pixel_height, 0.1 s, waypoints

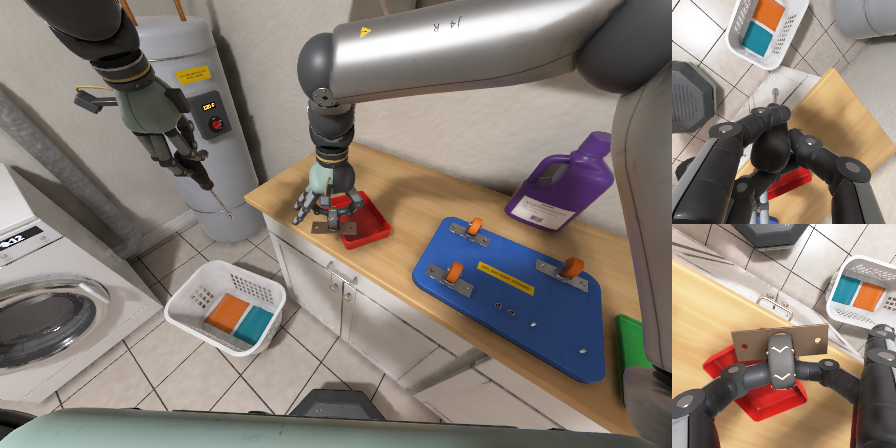R -8 374 373, -1 100 0, -100 -1 5, 15, tips 0 -19 128, 23 84 143, 0 14 130, -23 89 140. L -286 234 393, -4 97 25, -3 -26 97, 24, tips 0 10 144, 23 -3 147, 0 -31 146, -23 11 140. Base. Camera 542, 0 74 68, 100 0 0

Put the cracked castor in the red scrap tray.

R334210165500506500486t500511494i500506496m500480488r500495502 L189156309500500500486t500486494i500500500m500524492r500500500 B500500500
